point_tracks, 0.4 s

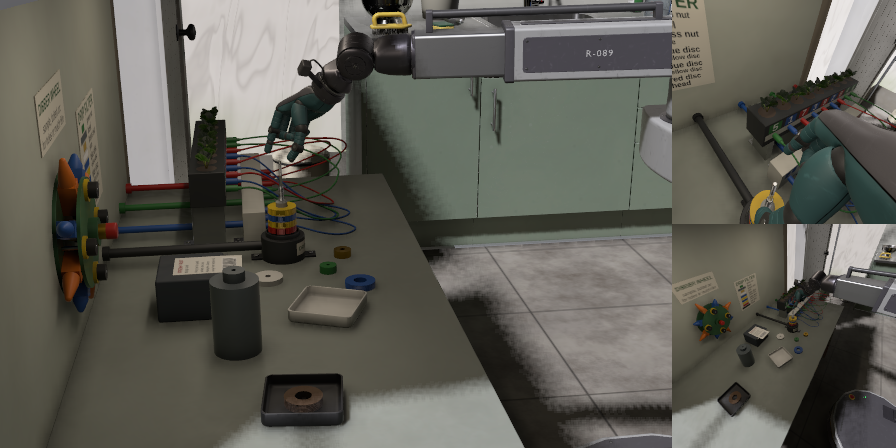R -104 -137 1818, -32 95 5, -58 -23 78, 40, tips 15 7 122, 15 88 122, 6 36 86, -8 31 77, -18 32 68. Camera 1486, -2 -94 -33
0: (299.6, 87.9, 1.812)
1: (287.7, 152.2, 1.794)
2: (270.5, 146.6, 1.841)
3: (0.015, 0.007, 0.122)
4: (0.015, 0.088, 0.122)
5: (0.006, 0.036, 0.086)
6: (-0.008, 0.031, 0.077)
7: (-0.018, 0.032, 0.068)

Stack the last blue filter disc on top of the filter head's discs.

0: (313.4, 73.7, 1.775)
1: (301.3, 139.2, 1.757)
2: (283.4, 133.8, 1.804)
5: (0.006, 0.036, 0.087)
6: (-0.008, 0.031, 0.078)
7: (-0.018, 0.032, 0.070)
